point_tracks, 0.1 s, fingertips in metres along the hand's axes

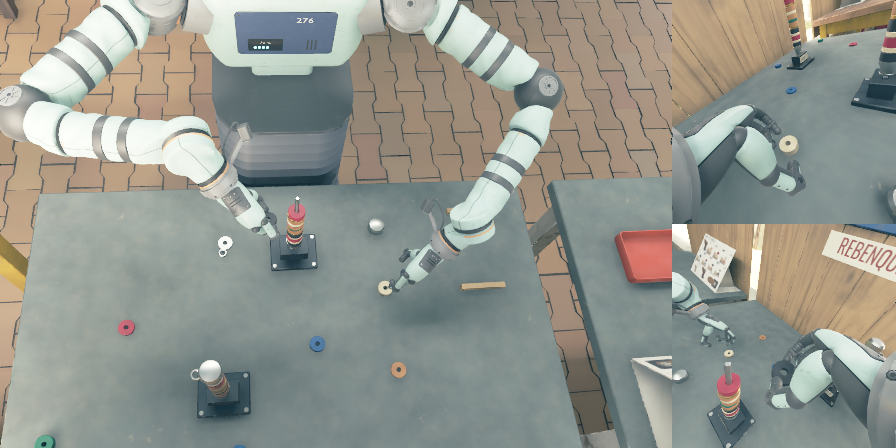R -113 -6 973, 33 21 92, 44 83 -35, 16, tips 15 19 91, 15 57 91, 5 38 53. L 124 100 1185, -51 19 84, 41 -80 43, 28, tips 13 -11 91, 13 -68 91, 5 -36 62. Base. Camera 1142, 10 -43 -90
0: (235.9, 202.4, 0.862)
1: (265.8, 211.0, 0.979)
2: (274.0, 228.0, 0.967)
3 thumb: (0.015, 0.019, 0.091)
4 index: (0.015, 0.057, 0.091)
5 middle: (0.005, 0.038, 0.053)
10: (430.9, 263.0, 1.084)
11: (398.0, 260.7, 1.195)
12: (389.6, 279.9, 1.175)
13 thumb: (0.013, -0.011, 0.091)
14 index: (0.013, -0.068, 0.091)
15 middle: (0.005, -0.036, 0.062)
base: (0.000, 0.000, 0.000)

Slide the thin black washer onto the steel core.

0: (250.6, 192.7, 0.864)
1: (278.4, 202.9, 0.980)
2: (284.5, 212.0, 0.974)
3 thumb: (0.014, 0.022, 0.089)
4 index: (0.015, 0.052, 0.090)
10: (430.9, 263.0, 1.084)
11: (398.0, 260.7, 1.195)
12: (389.5, 280.0, 1.175)
13 thumb: (0.012, -0.010, 0.091)
14 index: (0.013, -0.067, 0.091)
15 middle: (0.005, -0.037, 0.062)
